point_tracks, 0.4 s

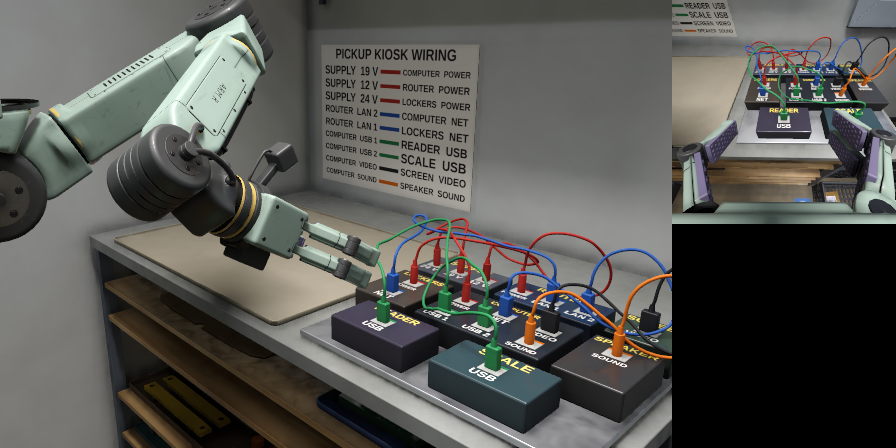R -6 37 732, 63 34 70, 68 20 -70, 110. Base. Camera 1207, -1 -96 -28
0: (257.7, 219.8, 0.648)
1: (295.2, 242.0, 0.778)
2: (370.1, 268.4, 0.687)
base: (0.000, 0.000, 0.000)

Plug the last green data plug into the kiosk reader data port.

done
